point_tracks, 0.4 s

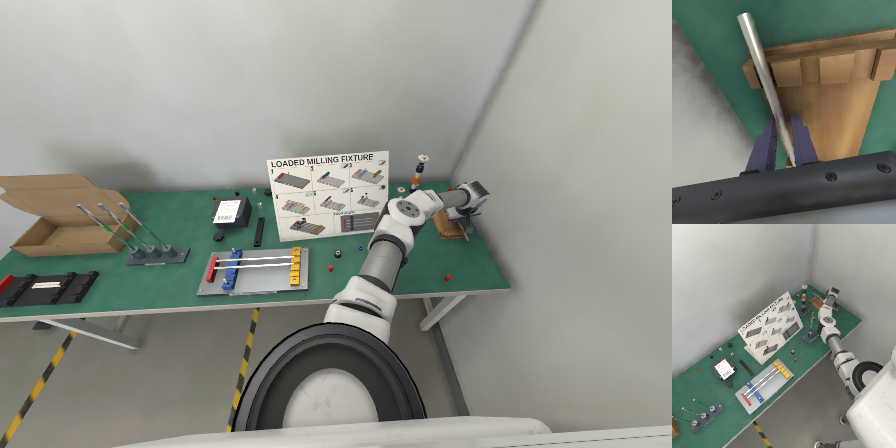R 485 -18 896, 26 33 91, -95 23 19, 18. Base. Head -3 50. Camera 701, 0 -64 -77
0: (464.0, 206.6, 0.787)
1: (461.2, 217.4, 0.892)
2: (451.1, 219.7, 0.900)
base: (0.000, 0.000, 0.000)
head: (-0.051, 0.873)

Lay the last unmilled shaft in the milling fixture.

0: (464.3, 206.2, 0.785)
1: (459.0, 217.7, 0.892)
2: (453.7, 218.8, 0.896)
